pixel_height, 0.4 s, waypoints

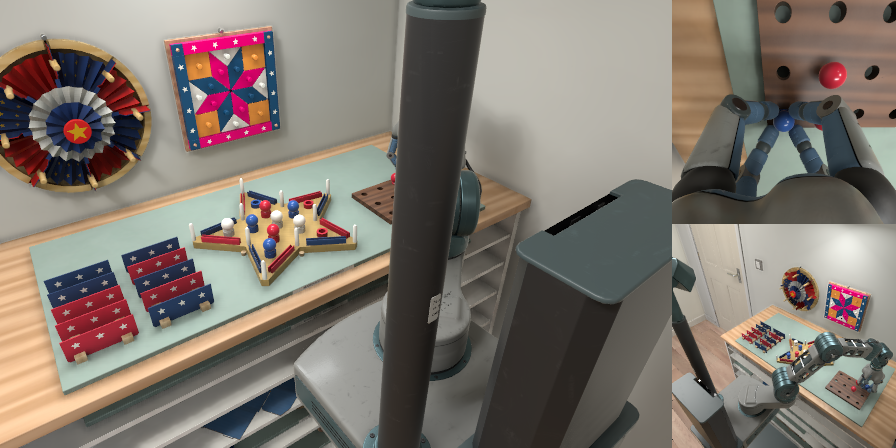R 198 580 1156, 0 100 0, -98 0 19, 26, tips 0 -22 158, 22 0 158, 0 22 158, -23 0 157. Base. Camera 630, -1 55 84, 100 1 0

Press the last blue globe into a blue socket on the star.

R408157086500500500480t500517491i473500485m500473485r526500486 B500500500
